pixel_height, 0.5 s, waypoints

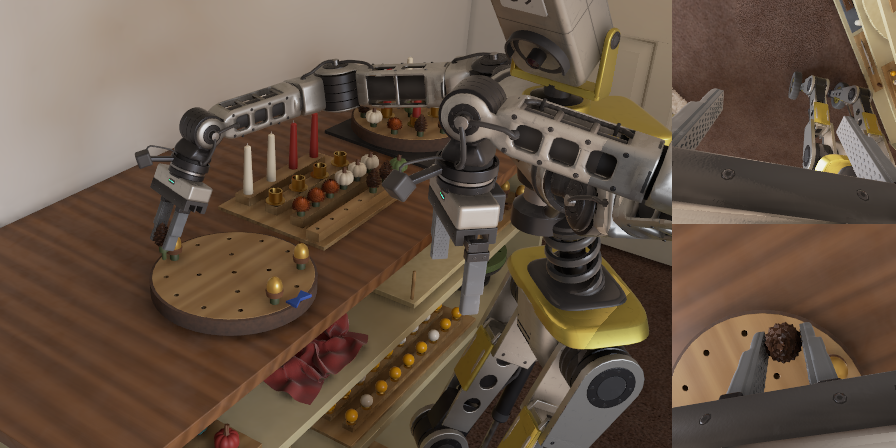R -277 799 1358, -32 91 -27, -65 0 76, 31. L 158 558 885, 0 100 0, -18 0 98, 110. Base. Camera 914, 2 49 87, 100 -3 0

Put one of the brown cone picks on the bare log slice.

R164256077500500500469 L452274356 B500500500
